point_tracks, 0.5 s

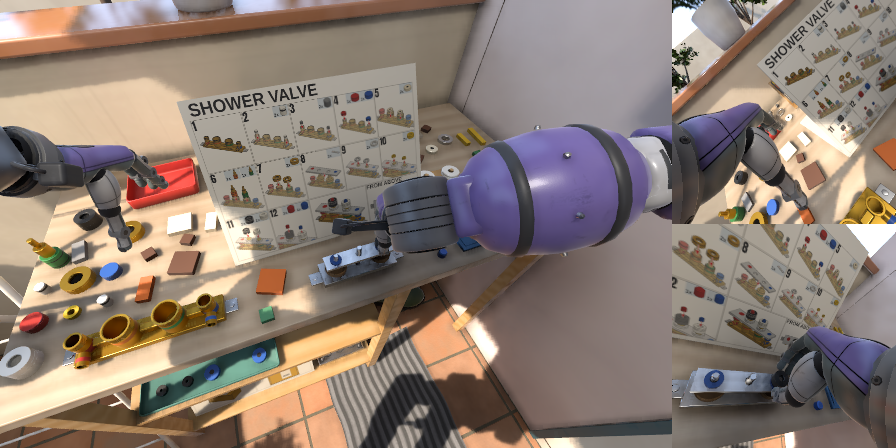R 85 29 509, 0 62 79, 13 -78 61, 28, tips 15 25 124, 24 68 125, 6 68 125, -10 40 66. L -285 -21 412, 0 62 78, 0 78 -62, 96, tips 15 12 123, 21 -106 124, 4 -106 125, -13 -107 122. Base. Head 0 52. Camera 488, 0 -62 -78
0: (392.5, 192.2, 0.415)
1: (381.4, 249.7, 0.494)
2: (382.1, 228.3, 0.524)
3: (0.015, 0.025, 0.124)
4: (0.024, 0.068, 0.125)
5: (0.006, 0.068, 0.125)
6: (-0.010, 0.040, 0.066)
10: (84.0, 139.2, 0.318)
11: (122.9, 241.5, 0.376)
12: (157.0, 181.6, 0.448)
13: (0.015, 0.012, 0.123)
14: (0.021, -0.106, 0.124)
15: (0.004, -0.106, 0.125)
16: (-0.013, -0.107, 0.122)
base: (0.000, 0.000, 0.000)
head: (0.001, 0.902)

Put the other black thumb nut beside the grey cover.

0: (392.4, 192.1, 0.415)
1: (381.4, 244.2, 0.502)
2: (381.8, 233.3, 0.517)
3: (0.016, 0.040, 0.121)
4: (0.023, 0.059, 0.124)
5: (0.006, 0.059, 0.124)
6: (-0.010, 0.040, 0.063)
